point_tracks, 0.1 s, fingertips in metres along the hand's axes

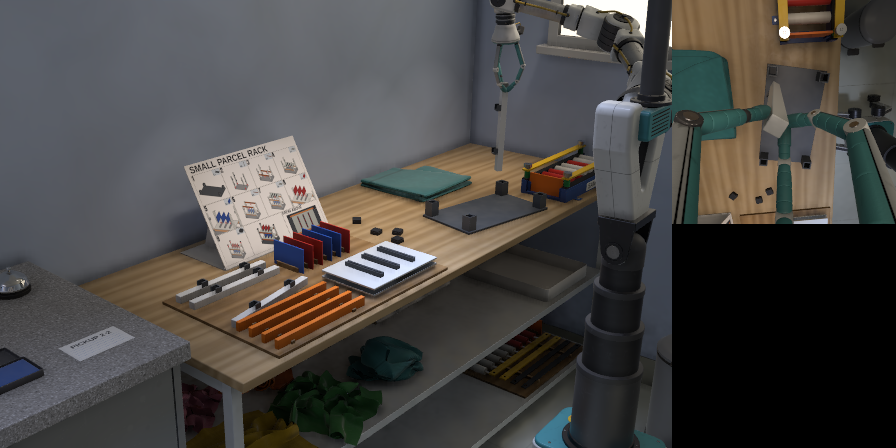R 535 -425 2714, 8 93 36, 26 33 -91, 10, tips 0 -22 198, 3 4 197, -6 4 197. Base. Camera 945, 0 -93 -36
0: (504.8, 49.6, 2.671)
1: (503.1, 86.9, 2.728)
2: (507.3, 88.8, 2.700)
3 thumb: (0.000, -0.022, 0.198)
4 index: (0.003, 0.004, 0.197)
5 middle: (-0.006, 0.004, 0.197)
base: (0.000, 0.000, 0.000)

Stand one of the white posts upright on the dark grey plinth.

0: (507.4, 50.4, 2.689)
1: (502.9, 86.8, 2.755)
2: (512.8, 89.5, 2.713)
3 thumb: (0.000, 0.018, 0.181)
4 index: (-0.006, -0.022, 0.187)
5 middle: (0.008, -0.023, 0.184)
